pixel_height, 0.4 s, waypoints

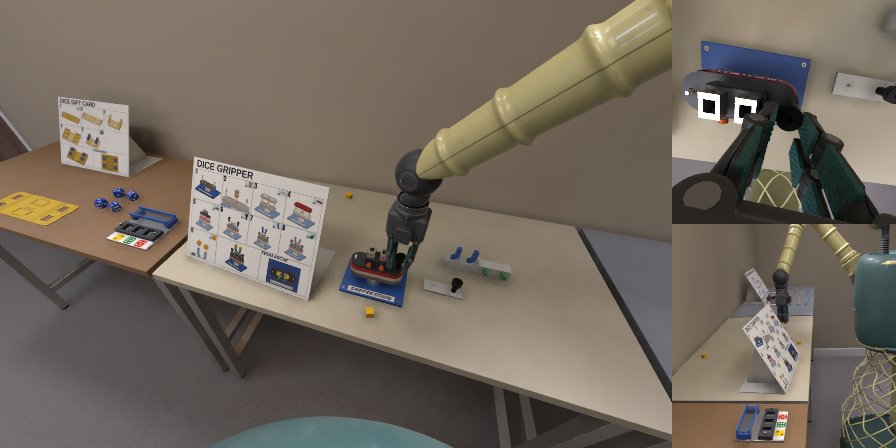R 153 475 427, 0 100 -1, 90 -1 -43, 24. Base. Camera 606, 0 65 76, 100 0 0

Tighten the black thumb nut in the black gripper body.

R399258131501508500496 B500500500
